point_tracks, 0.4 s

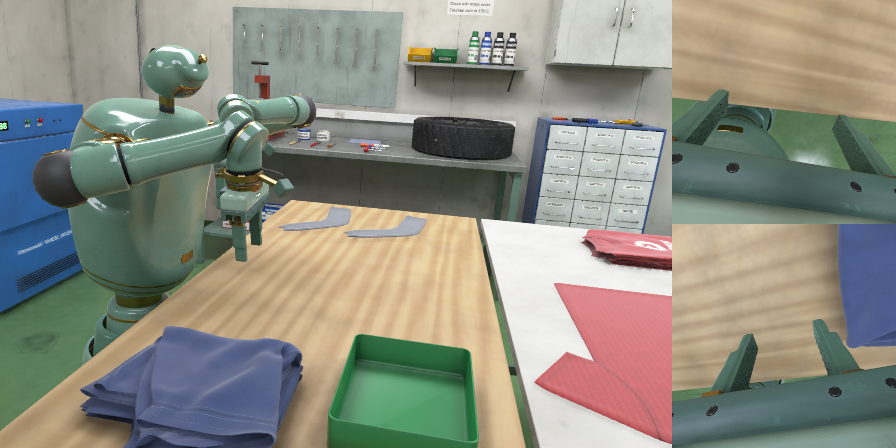R -164 42 982, -1 91 41, -26 39 -88, 59. L -252 -55 1268, -7 98 17, -24 15 -96, 110. Base. Camera 525, 5 -96 -28
0: (244.1, 185.4, 0.933)
1: (256.2, 236.8, 1.017)
2: (239.2, 254.9, 0.947)
10: (233.1, 150.7, 1.247)
11: (219.4, 203.6, 1.206)
12: (242.2, 197.6, 1.330)
base: (0.000, 0.000, 0.000)

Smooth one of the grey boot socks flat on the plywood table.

0: (244.0, 185.4, 0.933)
1: (256.2, 236.8, 1.017)
2: (239.1, 254.9, 0.947)
10: (233.0, 150.7, 1.247)
11: (219.3, 203.6, 1.206)
12: (242.2, 197.5, 1.330)
base: (-0.005, 0.128, -0.017)
